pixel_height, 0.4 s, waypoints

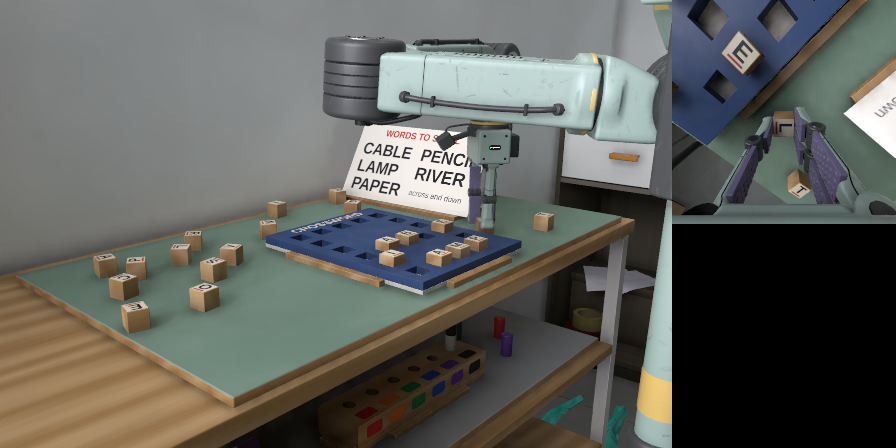R 247 290 1104, 0 100 -1, -3 0 100, 25. Base. Camera 335, 0 27 96, 100 1 0

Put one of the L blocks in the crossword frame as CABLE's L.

R479195080500490500491 B500500500
